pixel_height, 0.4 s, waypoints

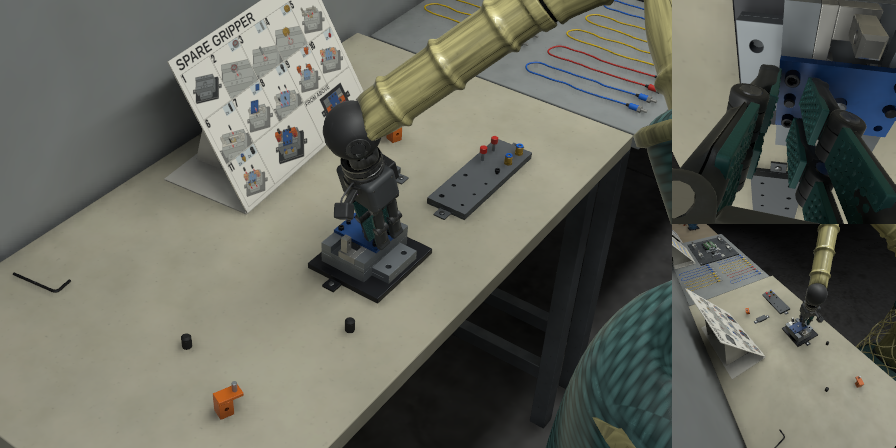R 79 1078 1323, 23 96 19, -65 0 76, 17. Base. Camera 1164, 0 63 78, 100 0 0

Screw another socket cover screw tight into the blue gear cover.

R374226085500394501500 B500500500
